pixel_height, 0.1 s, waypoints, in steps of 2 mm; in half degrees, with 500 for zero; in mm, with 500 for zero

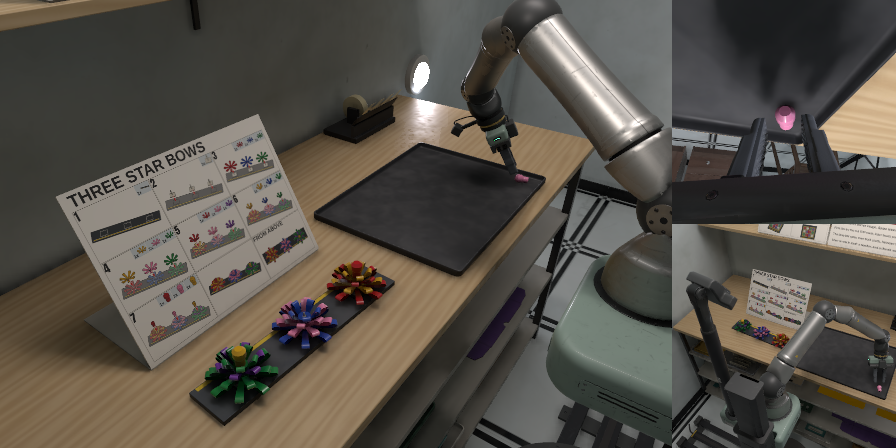R 445 606 1234, 49 87 -10, 20 0 98, 30. Camera 1455, 0 53 84, 100 0 0

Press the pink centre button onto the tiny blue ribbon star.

R516175411500500500500
